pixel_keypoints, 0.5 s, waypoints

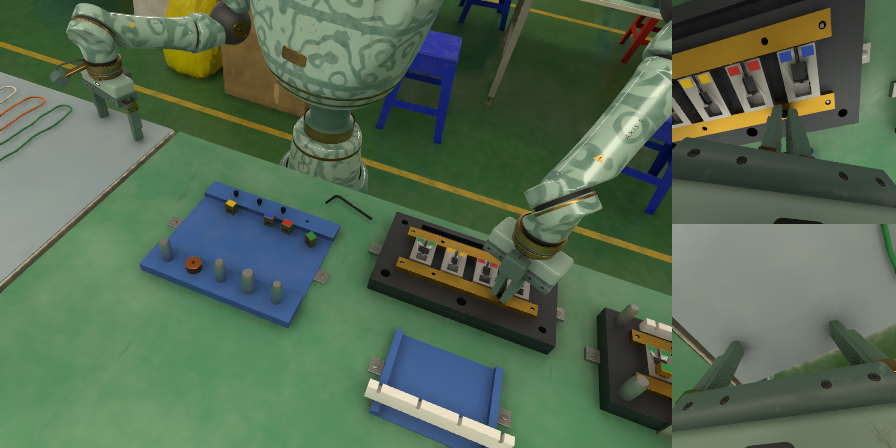R -476 -222 1007, -11 68 73, -80 -50 35, 110. L 272 110 746, -10 68 73, 67 59 -45, 7. Base. Camera 644, 11 -68 -73

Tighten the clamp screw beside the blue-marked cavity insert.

R271274500 L695527500677598512651598489 B500500500
